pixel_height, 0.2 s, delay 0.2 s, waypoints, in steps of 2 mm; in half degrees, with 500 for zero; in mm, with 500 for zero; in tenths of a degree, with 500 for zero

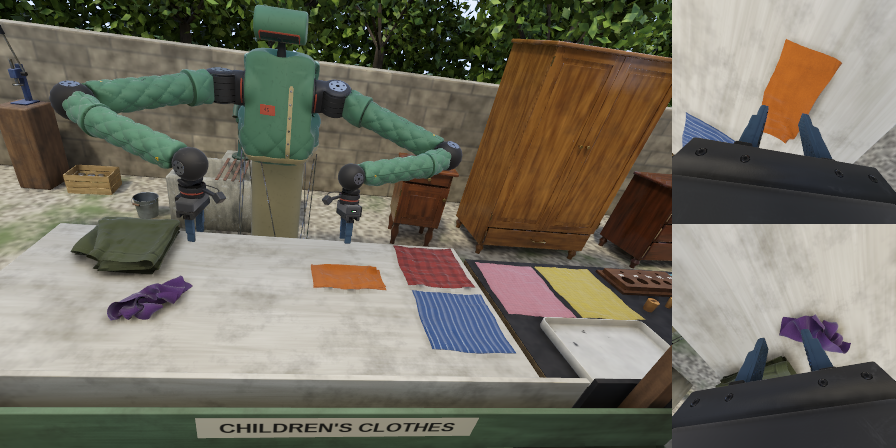R -341 554 856, 0 100 -2, -8 -2 -100, 48. L 107 604 999, 3 97 -25, -26 25 93, 44. Base. Camera 1565, 6 48 87, 99 -12 0

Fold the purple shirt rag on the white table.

R145243501495499500503 L324238486514495502503 B500500500
